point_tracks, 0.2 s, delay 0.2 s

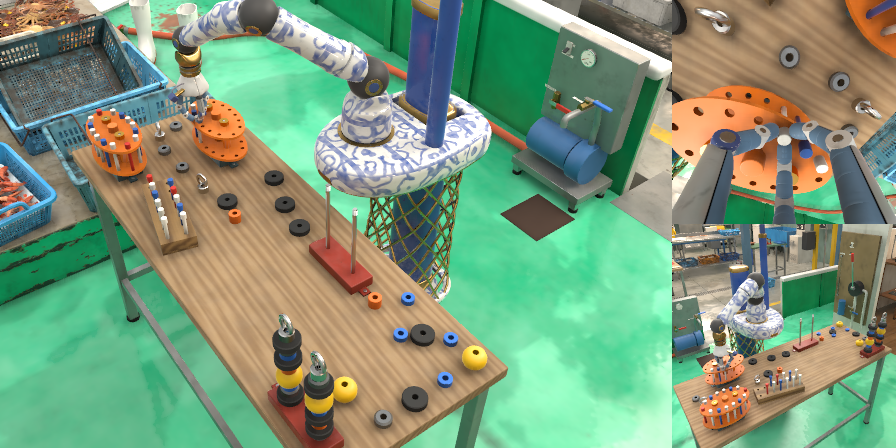R -413 -319 2121, -1 74 67, -53 -57 63, 15, tips 0 -15 145, 13 8 146, -13 8 146. Base. Camera 1326, 1 -74 -67
0: (191.0, 80.4, 2.041)
1: (198.6, 118.6, 2.110)
2: (193.7, 113.0, 2.132)
3: (0.000, -0.015, 0.145)
4: (0.013, 0.008, 0.146)
5: (-0.013, 0.008, 0.146)
base: (0.000, 0.000, 0.000)

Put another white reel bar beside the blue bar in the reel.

0: (190.9, 80.5, 2.041)
1: (199.3, 119.6, 2.107)
2: (192.8, 112.1, 2.136)
3: (0.000, -0.021, 0.146)
4: (0.019, 0.011, 0.146)
5: (-0.019, 0.011, 0.147)
